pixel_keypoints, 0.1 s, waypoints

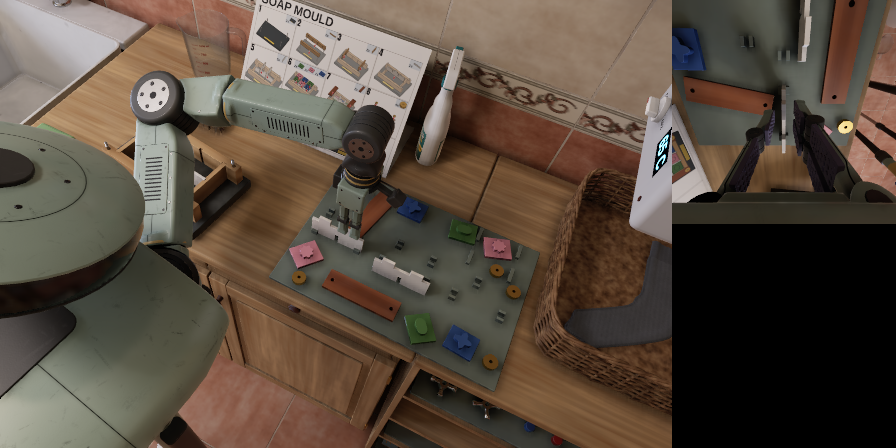R 34 -3 993, -7 56 82, -46 71 -53, 24. Base. Camera 911, 7 -56 -82

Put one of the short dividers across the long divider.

R523444506 B500500500
